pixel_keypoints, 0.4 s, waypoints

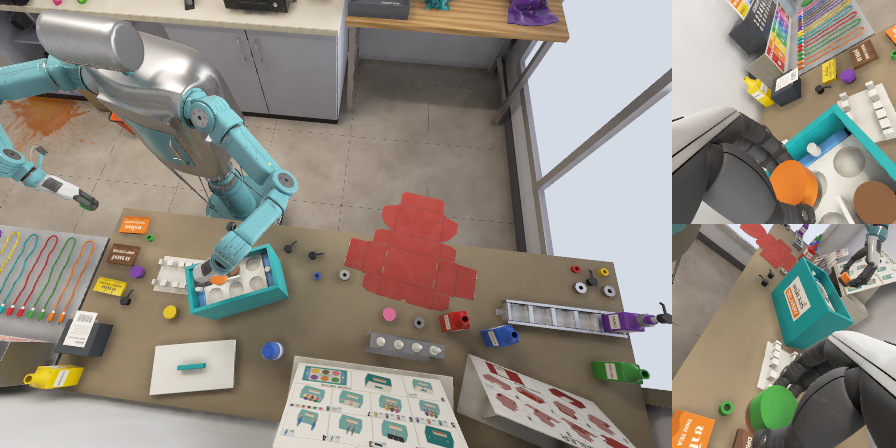R -850 -77 1058, 1 38 92, 91 38 -17, 40, tips 15 18 124, 21 73 125, 4 74 125. L -355 157 926, 0 38 93, 93 -34 14, 40, tips 15 -19 124, 21 -74 125, 4 -74 125. Base. Camera 1205, -1 -38 -93

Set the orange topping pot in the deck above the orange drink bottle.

R223439500248461499257469501t500504500i500498500m500499500 L382579574403588564389596567t501496500i500502500m500502500 B500500500
